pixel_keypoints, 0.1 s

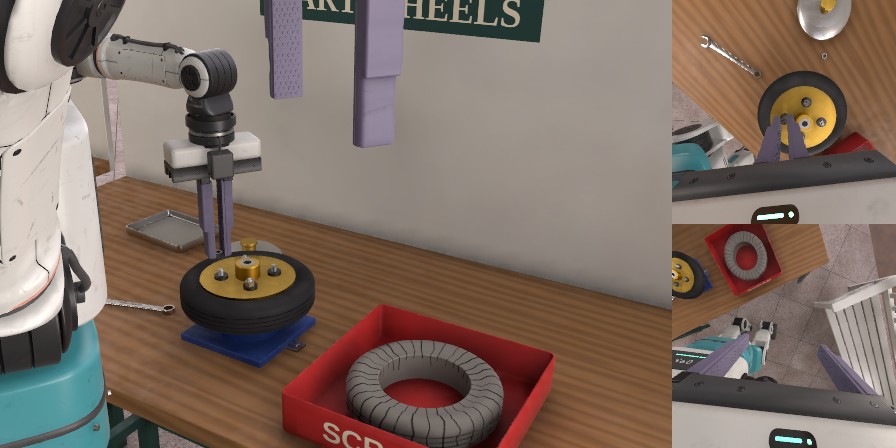R -8 -85 531, -1 92 39, 44 35 -82, 128. L -176 35 1133, -1 92 39, 90 -16 41, 12. Base. Camera 620, 1 -92 -39

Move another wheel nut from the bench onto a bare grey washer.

R489094500 L379425496390538494377542497 B500500500
